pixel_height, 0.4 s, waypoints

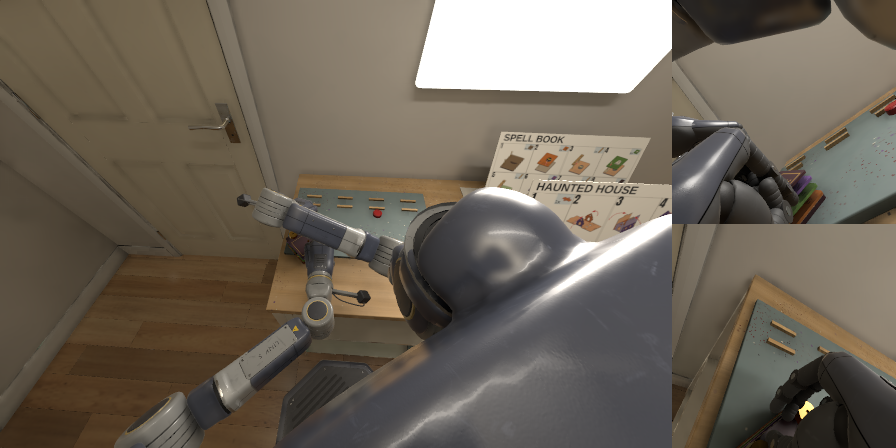R -111 559 433, 0 100 0, 32 0 95, 15, tips 15 32 124, 23 61 126, 6 62 126, -10 40 66, -21 39 59. L -27 575 364, -2 73 68, 2 68 -73, 0, tips 21 -44 80, 18 -46 124, 6 -43 74, -10 -40 66, -22 -39 60. Base. Head -41 52. Camera 627, 0 79 62, 100 0 0

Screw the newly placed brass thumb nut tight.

R299222081500500500525t501486500i500512500m500511500r500500500l501500500 L326246052499500499501t500500500i500498500m500500500r500500500l500500501 B500500500 E504500
